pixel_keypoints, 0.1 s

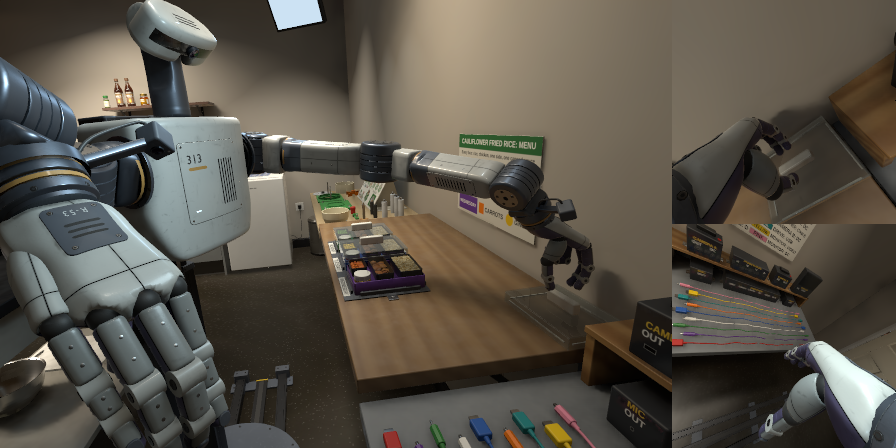R -129 115 254, 7 96 27, 83 9 -55, 96, tips 15 -12 123, 21 106 124, 4 106 125, -13 107 122, -28 104 102. L 438 113 677, 5 96 26, -99 9 -12, 35, tips 15 -22 124, 24 -72 126, 6 -71 125, -10 -41 66, -21 -39 60. Base. Camera 400, -7 -96 -27

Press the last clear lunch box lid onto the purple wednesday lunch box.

R282498502283699502372780503 L733504503713595504738590503t500500500m500499500r500500499l500500500
